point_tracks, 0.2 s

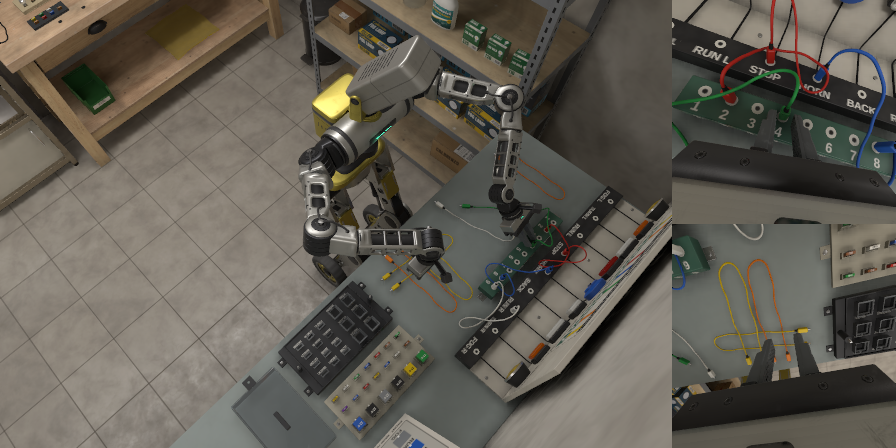R 257 140 1528, 5 44 89, -70 65 -29, 28. L 633 52 1688, 58 70 42, -62 71 -32, 22. Base. Camera 2469, -5 -44 -89
0: (426.3, 254.5, 1.421)
1: (427.0, 265.0, 1.535)
2: (416.5, 275.9, 1.521)
10: (512.8, 213.0, 1.638)
11: (525.6, 243.6, 1.681)
12: (532.1, 234.4, 1.694)
base: (0.000, 0.000, 0.000)

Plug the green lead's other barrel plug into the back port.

0: (426.2, 254.6, 1.421)
1: (427.0, 265.0, 1.535)
2: (416.4, 275.9, 1.521)
10: (510.9, 210.3, 1.632)
11: (523.9, 241.0, 1.676)
12: (530.3, 231.8, 1.689)
